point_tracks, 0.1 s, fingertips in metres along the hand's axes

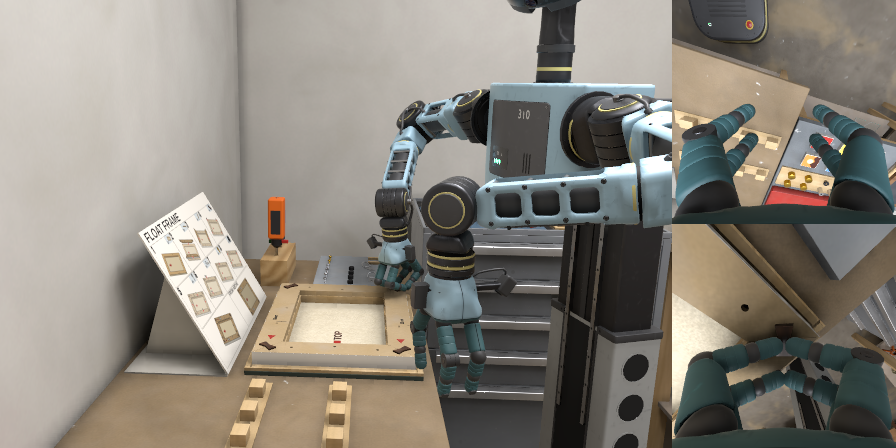R 153 162 1479, 11 96 26, 74 -25 62, 1, tips 19 -8 109, 19 9 109, -19 7 108, -19 -7 108. L 143 192 816, -1 97 22, 24 22 -95, 59, tips 18 38 131, 19 -38 131, -19 -38 131, -19 38 131. Base. Camera 503, 1 -98 -22
0: (394.9, 243.3, 1.447)
1: (396.3, 292.9, 1.472)
2: (402.3, 290.0, 1.485)
3 thumb: (0.019, -0.008, 0.109)
4 index: (0.019, 0.009, 0.109)
5 middle: (-0.019, 0.007, 0.108)
6 ring: (-0.019, -0.007, 0.108)
10: (448.6, 282.4, 0.789)
11: (457.1, 383.7, 0.778)
12: (432.4, 356.9, 0.853)
13 thumb: (0.018, 0.038, 0.131)
14 index: (0.019, -0.038, 0.131)
15 middle: (-0.019, -0.038, 0.131)
16 ring: (-0.019, 0.038, 0.131)
base: (0.000, 0.000, 0.000)

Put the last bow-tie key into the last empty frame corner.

0: (394.7, 244.4, 1.447)
1: (396.9, 293.6, 1.473)
2: (402.7, 290.7, 1.486)
3 thumb: (0.019, -0.006, 0.108)
4 index: (0.019, 0.004, 0.106)
5 middle: (-0.019, 0.005, 0.107)
6 ring: (-0.019, -0.005, 0.107)
10: (448.5, 282.3, 0.789)
11: (457.1, 383.8, 0.778)
12: (432.3, 356.9, 0.854)
